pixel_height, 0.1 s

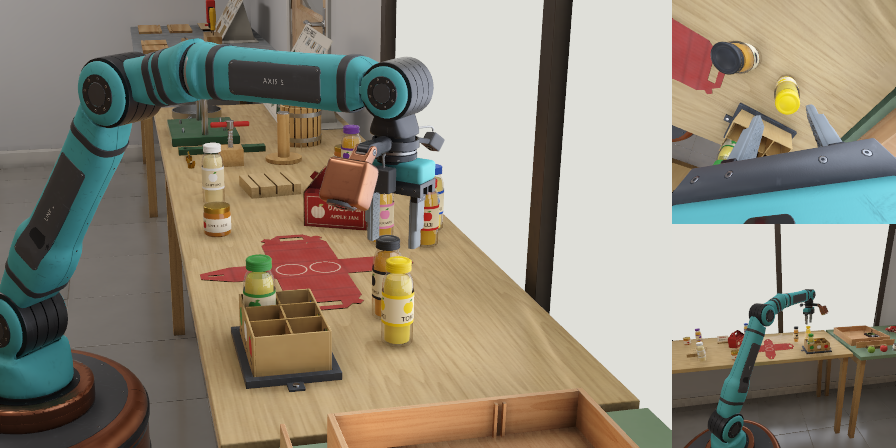R 88 481 1421, 0 100 0, 84 0 -54, 60. Base. Camera 656, 0 31 95, 100 0 0

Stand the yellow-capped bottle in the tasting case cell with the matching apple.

R399236173500500499500
